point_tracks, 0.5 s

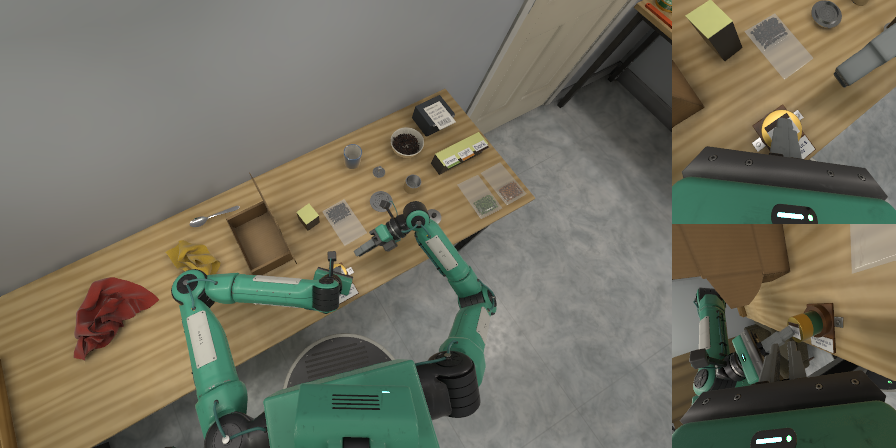R 75 88 1101, -78 54 32, 45 11 89, 12. L 5 152 1135, 15 -18 97, 96 26 -10, 0. Base. Camera 1221, 0 -35 -94
0: (390.4, 230.8, 1.062)
1: (356.7, 250.9, 1.086)
2: (360.7, 251.3, 1.115)
10: (330.5, 282.9, 1.019)
11: (339.5, 270.9, 1.134)
12: (333.6, 269.2, 1.136)
base: (0.000, 0.000, 0.000)

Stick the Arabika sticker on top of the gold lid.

0: (393.7, 227.5, 1.040)
1: (356.8, 247.5, 1.049)
2: (365.2, 248.5, 1.109)
10: (329.7, 283.3, 0.986)
11: (345.2, 272.7, 1.099)
12: (326.9, 267.4, 1.105)
